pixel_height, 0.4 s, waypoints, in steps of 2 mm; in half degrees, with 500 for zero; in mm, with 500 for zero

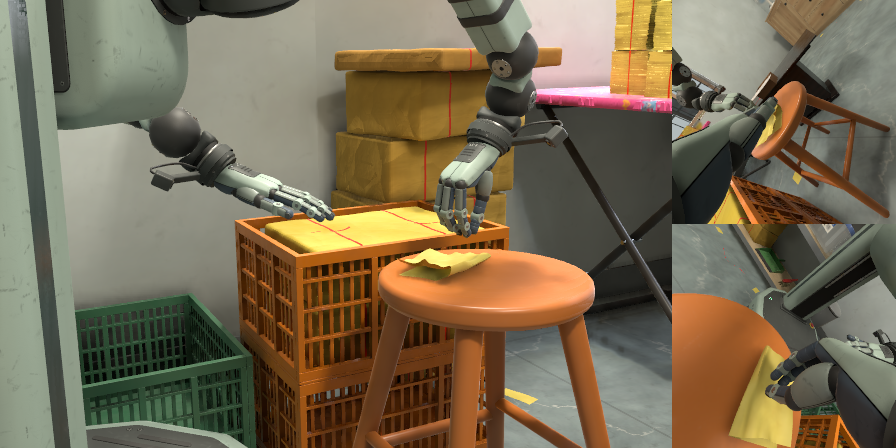R 180 236 1012, 2 100 1, -80 2 -59, 5, tips 12 30 105, 18 48 105, 3 48 105, -11 48 102. L -94 248 1003, 24 97 -2, -95 24 22, 25, tips 47 -87 62, 22 -121 81, 4 -129 86, -15 -122 81. Camera 748, 0 22 98, 100 2 0

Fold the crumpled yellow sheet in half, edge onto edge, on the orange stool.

R470231253501498499501t500500500i500500500m500500501r500501500 L321248245499499500500t500500500i500500500m500500500r500500500
